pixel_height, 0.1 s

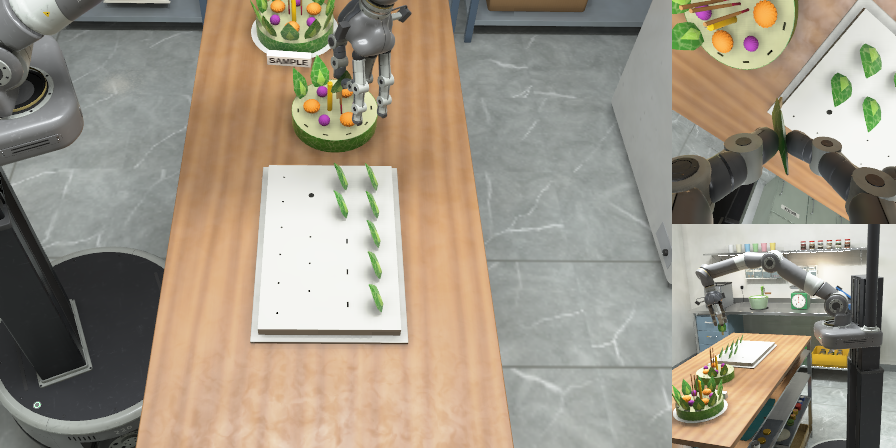R 32 1019 1133, -27 96 5, 52 19 -83, 3, tips 0 -16 175, 30 97 176, 0 10 178, -30 97 176. Base. Camera 1293, 1 80 60, 100 -1 0

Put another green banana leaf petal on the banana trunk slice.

R344059283500462500497t500507497i500500500m500490496r500500500
